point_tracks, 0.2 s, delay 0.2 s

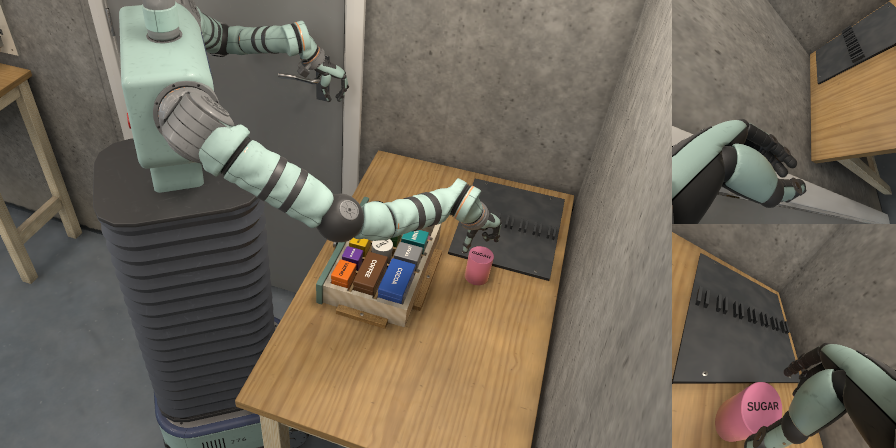R 339 46 1483, -1 74 68, 91 -28 32, 50, tips 13 -3 105, 13 82 105, 5 36 62. L -5 -344 1729, -1 73 68, -97 17 -19, 13, tips 13 -26 105, 18 -52 106, 3 -52 105. Base. Camera 1136, 1 -74 -68
0: (489.8, 203.6, 1.401)
1: (468.0, 247.0, 1.471)
2: (493.1, 238.3, 1.494)
3: (0.013, -0.003, 0.105)
4: (0.013, 0.082, 0.105)
5: (0.005, 0.036, 0.062)
10: (333.4, 55.8, 1.648)
11: (327.1, 97.0, 1.726)
12: (339.0, 95.4, 1.732)
13: (0.013, -0.026, 0.105)
14: (0.018, -0.052, 0.106)
15: (0.003, -0.052, 0.105)
base: (0.000, 0.000, 0.000)

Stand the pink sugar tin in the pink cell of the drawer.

0: (491.9, 206.6, 1.403)
1: (470.4, 249.8, 1.473)
2: (495.7, 241.3, 1.495)
10: (333.3, 55.8, 1.647)
11: (327.0, 97.0, 1.726)
12: (338.9, 95.4, 1.732)
14: (0.018, -0.051, 0.106)
